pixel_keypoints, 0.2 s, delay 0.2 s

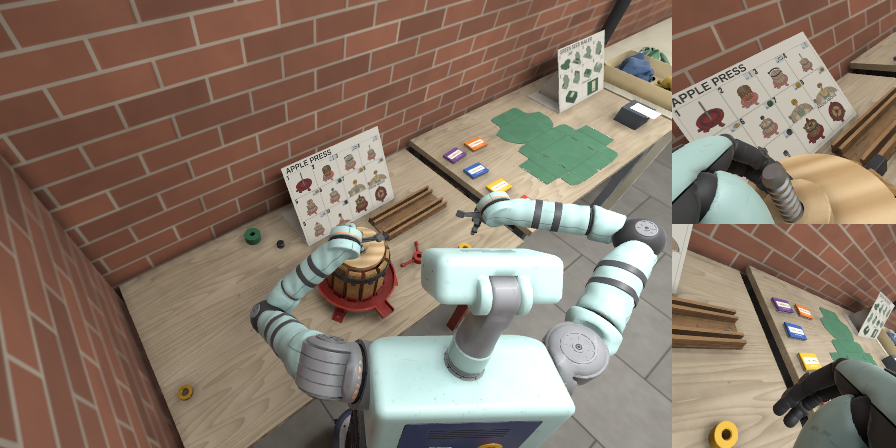R 417 4 1126, -3 64 77, 36 -71 61, 40, tips 13 13 104, 17 66 106, 4 65 105. L 68 53 1083, 38 48 79, 32 73 -60, 46, tips 12 -10 105, 18 -69 105, 3 -69 105. Base. Camera 1092, 3 -65 -76

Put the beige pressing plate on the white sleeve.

R650459500t500500500i500500500m500500500 L506512533523549535518529526t502472494i500518497m500511498 B500500500
